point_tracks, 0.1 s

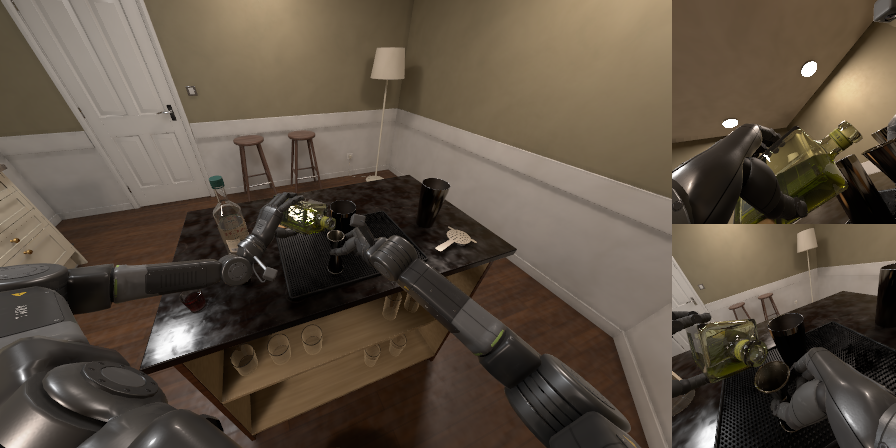R 1 69 643, -73 36 59, 33 -57 76, 6, tips 16 31 124, 16 59 125, 6 45 63, -10 42 56, -22 42 51. L -111 -26 650, 57 -21 79, -10 94 32, 83, tips 16 2 124, 21 -98 126, 4 -94 126, -13 -94 122, -28 -95 107. Camera 538, 0 -80 -60
0: (369.4, 233.0, 0.573)
1: (333.8, 250.0, 0.633)
2: (336.8, 244.0, 0.653)
3: (0.016, 0.031, 0.124)
4: (0.016, 0.059, 0.125)
5: (0.006, 0.045, 0.063)
6: (-0.010, 0.042, 0.056)
7: (-0.022, 0.042, 0.051)
10: (262.4, 222.6, 0.555)
11: (296.0, 230.5, 0.666)
12: (297.5, 196.6, 0.633)
13: (0.016, 0.002, 0.124)
14: (0.021, -0.098, 0.126)
15: (0.004, -0.094, 0.126)
16: (-0.013, -0.094, 0.122)
17: (-0.028, -0.095, 0.107)

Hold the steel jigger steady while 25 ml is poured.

0: (369.5, 233.1, 0.573)
1: (334.2, 249.3, 0.635)
2: (336.5, 244.8, 0.650)
3: (0.016, 0.044, 0.120)
4: (0.018, 0.046, 0.121)
7: (-0.021, 0.041, 0.051)
10: (262.1, 222.3, 0.551)
11: (295.7, 227.2, 0.661)
12: (297.4, 198.4, 0.630)
13: (0.016, -0.046, 0.118)
14: (0.022, -0.086, 0.128)
15: (0.005, -0.085, 0.126)
16: (-0.013, -0.090, 0.122)
17: (-0.028, -0.094, 0.108)
